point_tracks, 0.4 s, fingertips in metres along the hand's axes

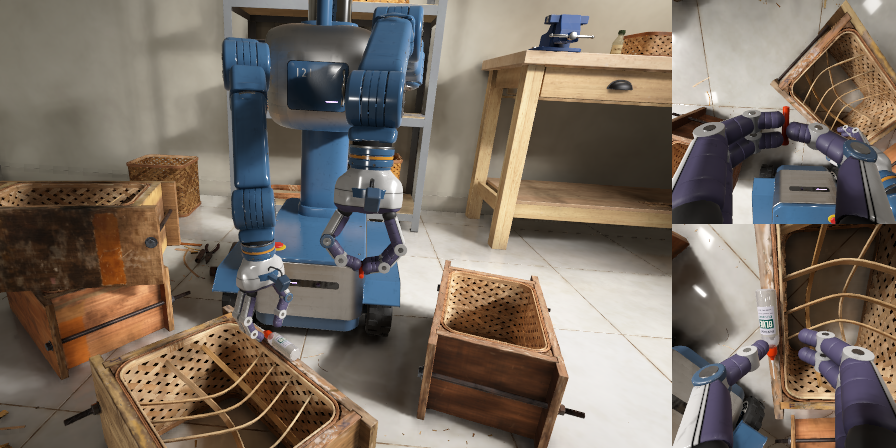R -134 195 746, 3 95 32, -71 25 -66, 32, tips 0 -25 146, 12 24 147, -12 24 147. L 38 67 555, -6 97 24, -100 -7 5, 2, tips 0 11 130, 12 -8 131, -12 -8 130. Camera 700, 5 -94 -33
0: (259.6, 267.7, 0.708)
1: (276.4, 318.8, 0.764)
2: (253.9, 330.2, 0.729)
3 thumb: (0.000, -0.025, 0.146)
4 index: (0.012, 0.024, 0.147)
5 middle: (-0.012, 0.024, 0.147)
10: (367.8, 186.5, 0.526)
11: (353.7, 269.0, 0.556)
12: (368.8, 270.2, 0.554)
13 thumb: (0.000, 0.011, 0.130)
14 index: (0.012, -0.008, 0.131)
15 middle: (-0.012, -0.008, 0.130)

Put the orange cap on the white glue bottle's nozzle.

0: (276.6, 272.1, 0.713)
1: (292.9, 323.0, 0.767)
2: (271.0, 334.6, 0.733)
10: (367.9, 186.4, 0.526)
11: (354.3, 268.9, 0.555)
12: (368.3, 270.1, 0.554)
13 thumb: (0.000, 0.007, 0.127)
14 index: (0.012, -0.005, 0.129)
15 middle: (-0.012, -0.005, 0.129)
